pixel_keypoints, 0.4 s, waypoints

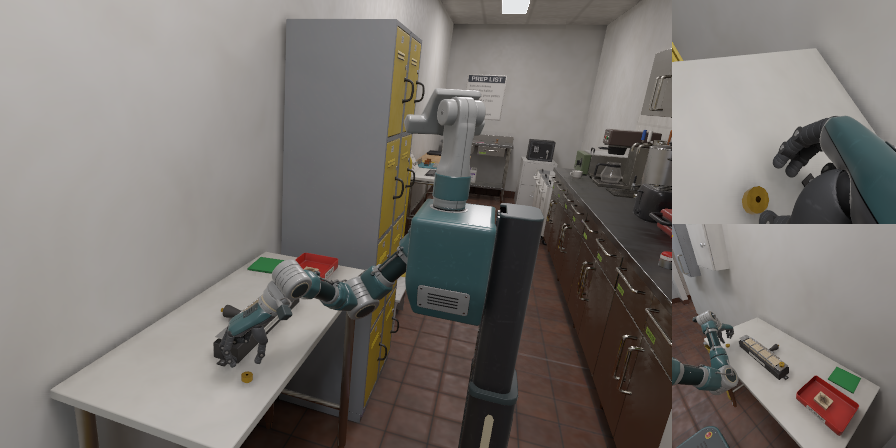R -212 315 1025, -5 95 31, -99 -1 -15, 40, tips 15 19 124, 24 74 125, 6 74 126, -10 40 66, -21 39 59. Base. Camera 665, 6 -96 -28

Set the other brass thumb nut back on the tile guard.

R410657513424722512398723512t499500500i500501500m500500500r500501500l500500500 B500500500
